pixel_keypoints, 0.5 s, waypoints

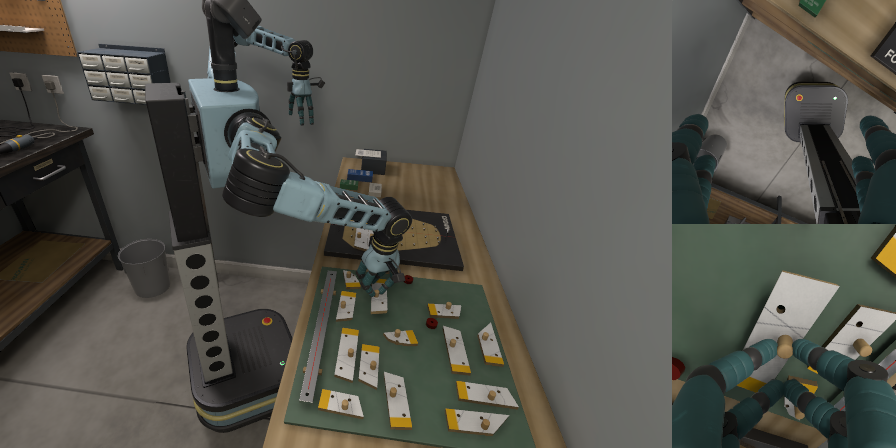R 96 155 904, -10 77 63, -92 17 -35, 9, tips 19 -12 131, 19 13 131, -19 6 131, -19 -7 131. L -131 -402 1340, -5 84 54, 40 51 -76, 112, tips 19 66 131, 19 -66 131, -19 -66 131, -19 66 131. Base. Camera 678, 5 -84 -54

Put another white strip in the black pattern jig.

R548508513544560510537562514t500504499i500494498m500497499r500503499 L464288500470346500459331500 B500500500
